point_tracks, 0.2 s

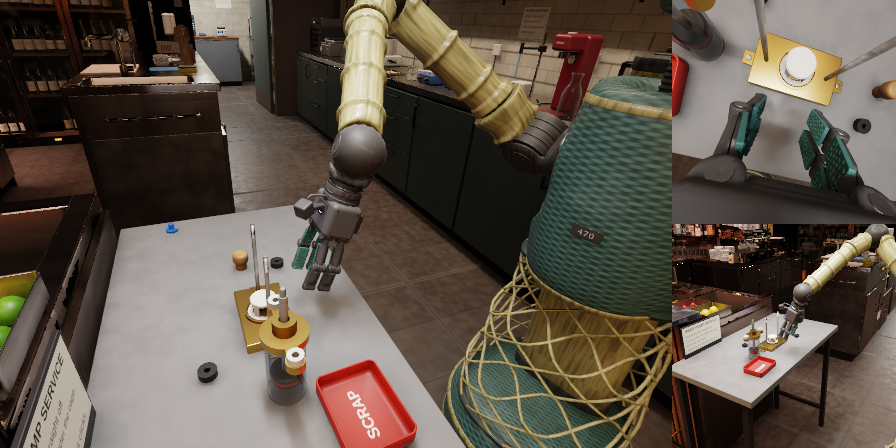R -43 86 680, -35 87 34, -37 -46 81, 54. Base. Camera 496, 3 -87 -48
0: (334.2, 211.8, 0.639)
1: (318.1, 282.1, 0.650)
2: (305.1, 259.1, 0.710)
base: (0.000, 0.000, 0.000)

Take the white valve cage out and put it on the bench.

0: (306.9, 212.8, 0.624)
1: (300.4, 284.8, 0.643)
2: (288.8, 261.3, 0.703)
